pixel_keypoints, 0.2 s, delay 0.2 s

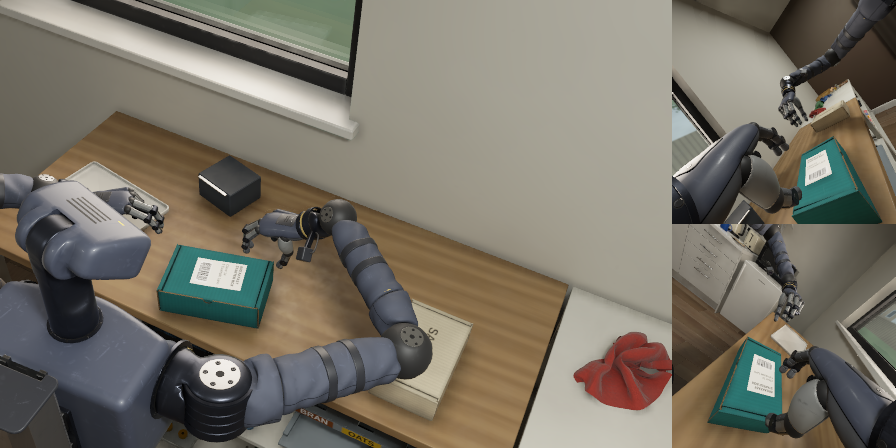R -151 65 1626, -30 61 73, -87 -49 5, 60, tips 15 9 124, 24 85 125, 6 85 125, -10 40 66, -21 39 59. L -408 19 1645, 58 59 56, -81 40 42, 54, tips 15 -12 124, 23 -81 125, 7 -82 126, -10 -40 66, -22 -40 59. Base. Camera 2160, 8 -71 -70

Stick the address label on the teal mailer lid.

R471496491474565492436530492t500493500i500507500m500507500r500500500l500500500 L269461500299521499322502501t500500500i500500500m500500500r500500500l500500499 B500500500
